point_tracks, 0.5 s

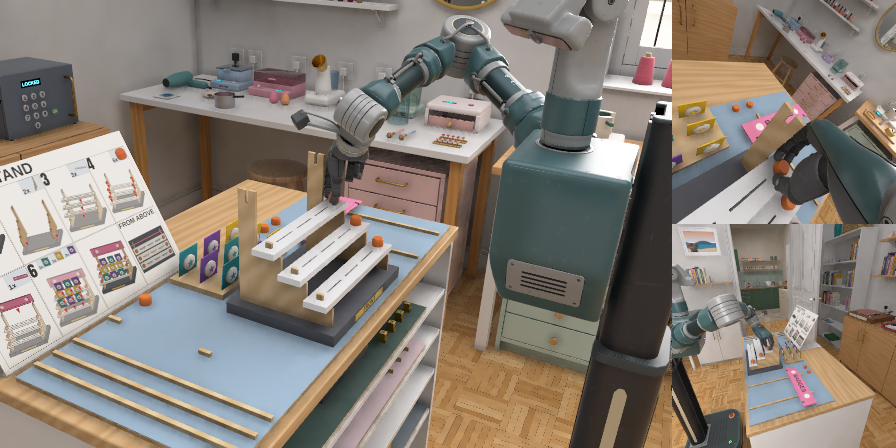R -6 -57 1268, -14 90 42, -4 -43 90, 16, tips 13 32 124, 25 61 125, 6 65 125, -11 43 56, -22 42 51. Base. Camera 624, 4 -91 -40
0: (341.1, 136.5, 1.218)
1: (332.5, 197.8, 1.251)
2: (331.8, 190.8, 1.284)
3: (0.013, 0.032, 0.124)
4: (0.025, 0.061, 0.125)
5: (0.006, 0.065, 0.125)
6: (-0.011, 0.043, 0.056)
7: (-0.022, 0.042, 0.051)
base: (0.000, 0.000, 0.000)

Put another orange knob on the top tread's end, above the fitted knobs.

0: (341.1, 136.8, 1.218)
1: (332.7, 199.8, 1.244)
2: (331.7, 189.6, 1.292)
3: (0.014, 0.024, 0.124)
4: (0.024, 0.071, 0.125)
5: (0.006, 0.073, 0.125)
6: (-0.011, 0.041, 0.062)
7: (-0.022, 0.041, 0.054)
